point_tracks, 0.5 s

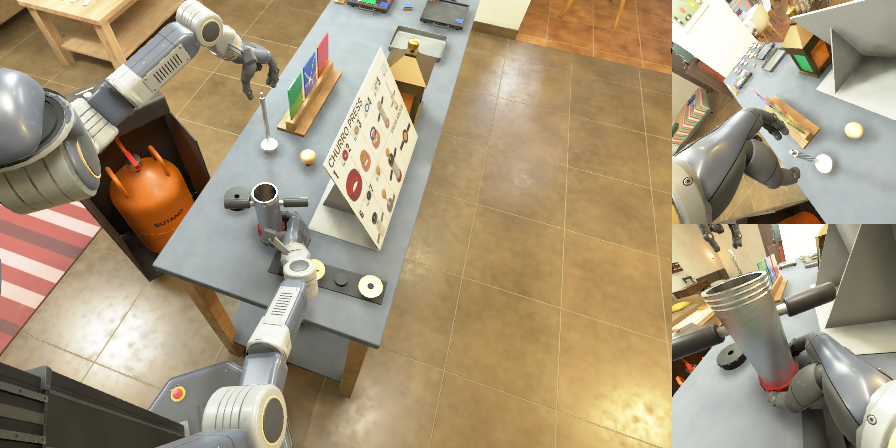R -157 13 1001, -67 -3 74, 52 -73 45, 59, tips 15 12 124, 23 87 128, 7 86 126, -10 43 56, -22 42 51. L -186 -337 992, -4 54 84, -65 63 -44, 54, tips 15 -12 124, 23 -81 126, 6 -81 125, -10 -40 66, -21 -39 59. Base. Camera 874, 3 -54 -84
0: (301.3, 230.4, 0.913)
1: (262.5, 240.0, 0.984)
2: (281.3, 216.8, 1.019)
3: (0.015, 0.012, 0.124)
4: (0.023, 0.087, 0.128)
5: (0.007, 0.086, 0.126)
6: (-0.010, 0.043, 0.056)
7: (-0.022, 0.042, 0.051)
10: (253.4, 42.2, 0.892)
11: (248.7, 94.1, 0.976)
12: (270.5, 79.9, 1.008)
13: (0.015, -0.012, 0.124)
14: (0.023, -0.081, 0.126)
15: (0.006, -0.081, 0.125)
16: (-0.010, -0.040, 0.066)
17: (-0.021, -0.039, 0.059)
base: (0.000, 0.000, 0.000)

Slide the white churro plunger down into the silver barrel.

0: (301.2, 230.5, 0.912)
1: (264.2, 237.9, 0.987)
2: (279.6, 219.0, 1.015)
3: (0.017, 0.048, 0.115)
4: (0.022, 0.078, 0.128)
5: (0.006, 0.057, 0.119)
6: (-0.011, 0.042, 0.056)
7: (-0.021, 0.041, 0.052)
10: (255.2, 56.2, 0.920)
11: (253.0, 103.8, 1.008)
12: (269.4, 92.7, 1.033)
13: (0.015, -0.020, 0.124)
14: (0.023, -0.071, 0.126)
15: (0.006, -0.071, 0.125)
